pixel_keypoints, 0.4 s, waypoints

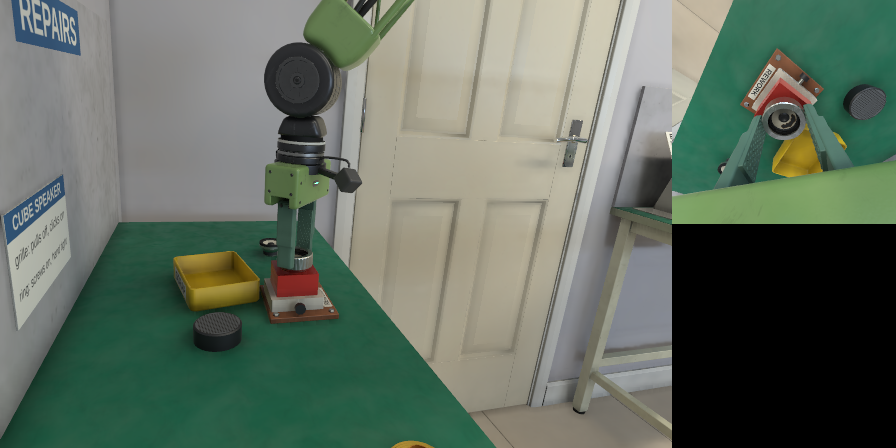R -59 50 639, -8 96 28, -35 23 -91, 49. Camera 302, 8 -96 -28

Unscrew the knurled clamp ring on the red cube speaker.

R463425501472537508441562492
